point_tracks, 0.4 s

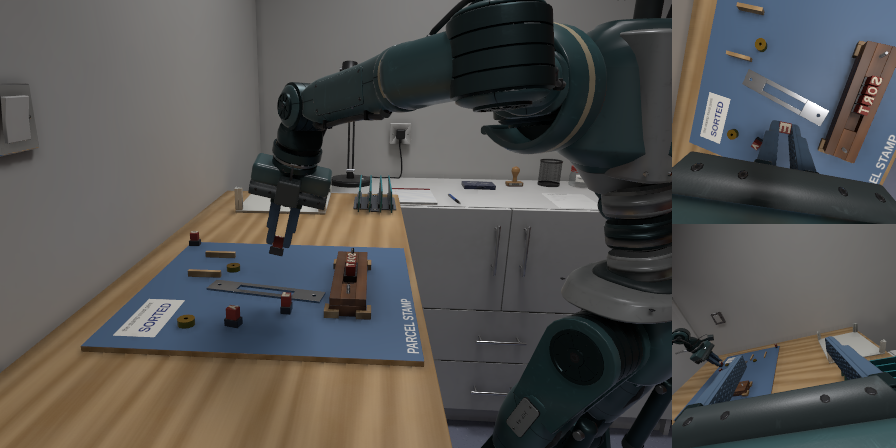R 294 -285 1118, -100 6 1, -1 -25 97, 110. L -87 19 772, -23 85 48, 97 22 7, 15. Base. Camera 363, 1 -96 -29
0: (520.9, 91.7, 1.117)
1: (475.1, 95.2, 1.055)
2: (459.8, 95.2, 1.181)
10: (293.1, 165.4, 0.714)
11: (289.7, 238.1, 0.773)
12: (267.6, 233.2, 0.771)
base: (0.000, 0.000, 0.000)

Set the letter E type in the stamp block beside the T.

0: (520.9, 91.7, 1.117)
1: (475.1, 95.1, 1.055)
2: (459.8, 95.2, 1.181)
10: (337.4, 181.7, 0.717)
11: (344.7, 242.9, 0.796)
12: (325.4, 241.5, 0.797)
